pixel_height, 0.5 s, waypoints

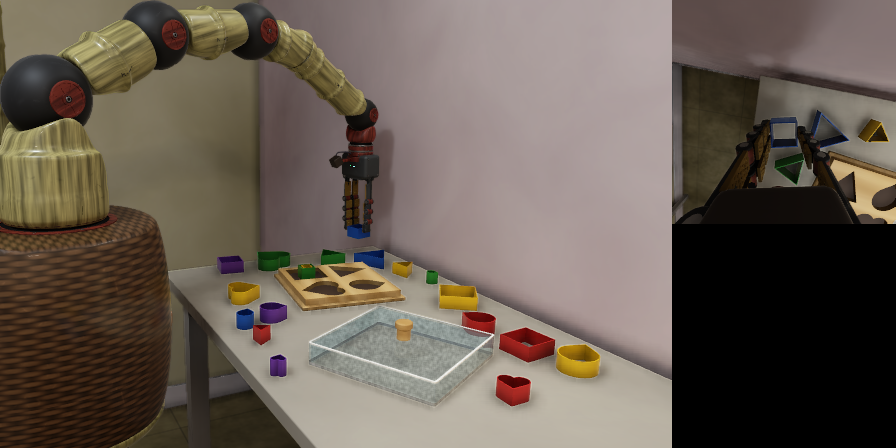R 67 359 1601, 1 100 0, 66 0 -75, 42. Base. Camera 446, 0 22 98, 100 -2 0

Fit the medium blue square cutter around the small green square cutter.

R321234098500532501497 B500500500
